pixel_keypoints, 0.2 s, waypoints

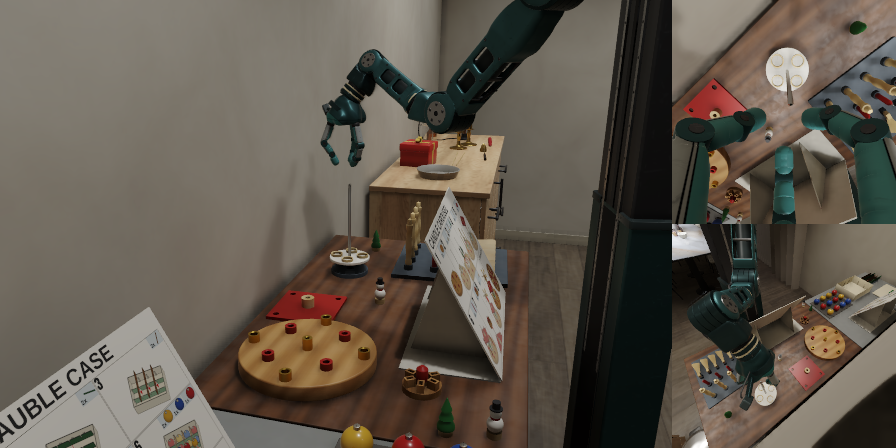R 28 -166 1556, 1 96 29, 100 -3 7, 38, tips 0 -28 153, 24 14 152, -24 14 152. Base. Camera 612, -1 -96 -29

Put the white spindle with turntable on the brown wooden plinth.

R512344507500415507525414507t500500499i500500500m500500500 B500500500
